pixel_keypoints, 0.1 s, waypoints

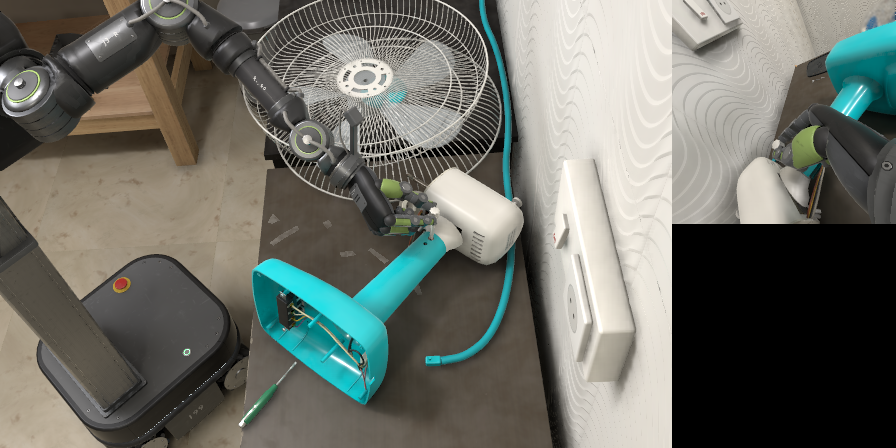R 142 -17 1192, 97 11 22, -2 92 -40, 3, tips 16 38 113, 19 64 112, 6 50 65, -12 46 59, -26 45 54. Camera 1102, -13 -60 -79

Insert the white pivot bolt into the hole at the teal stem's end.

R516470500590475500590491501t501505499i501496499m500500501r500500500l500500500
